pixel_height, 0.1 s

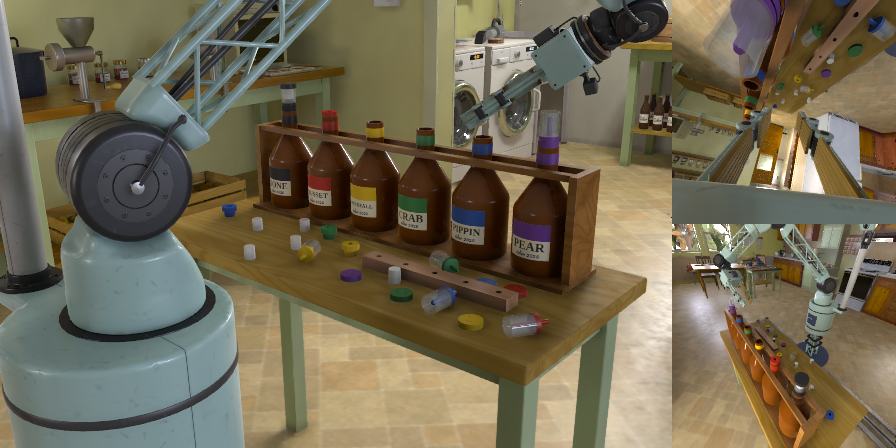R 279 246 1418, -68 58 45, -49 10 -86, 51. Camera 586, -1 32 95, 100 3 0

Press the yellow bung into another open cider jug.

R455125311494488482503
